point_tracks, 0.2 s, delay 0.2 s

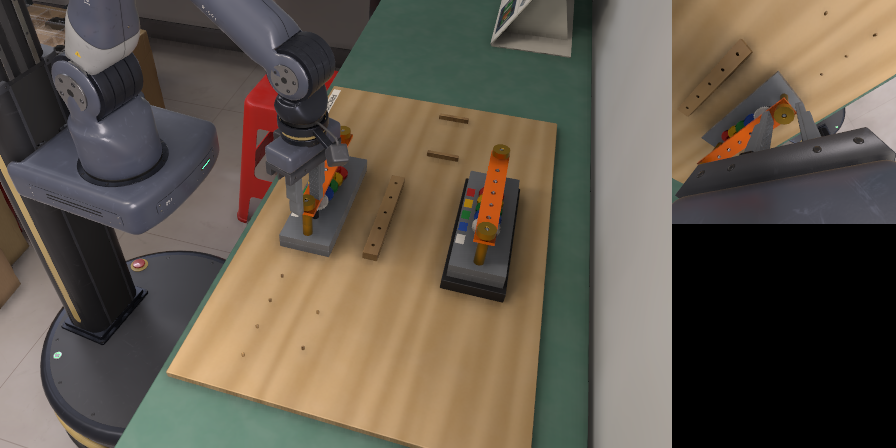R -45 -39 912, 0 71 70, -63 54 -56, 35. Base. Camera 1521, 0 -72 -70
0: (302.6, 132.9, 0.828)
1: (317.1, 188.3, 0.927)
2: (293.4, 207.0, 0.897)
base: (0.000, 0.000, 0.000)

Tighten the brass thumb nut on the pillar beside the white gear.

0: (303.2, 133.2, 0.828)
1: (302.5, 186.1, 0.931)
2: (308.9, 209.8, 0.893)
